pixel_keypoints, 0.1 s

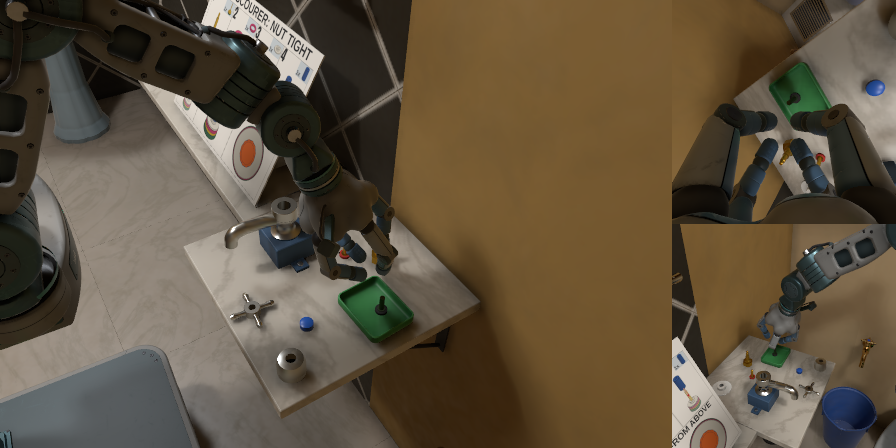R 48 51 815, 41 66 63, -63 -29 72, 29, tips 0 -24 157, 24 0 157, 0 24 157, -23 0 157. Camera 705, 1 -72 -69

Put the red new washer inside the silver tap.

R490411517529515517505495519t500500500i500500500m500501500r499500500
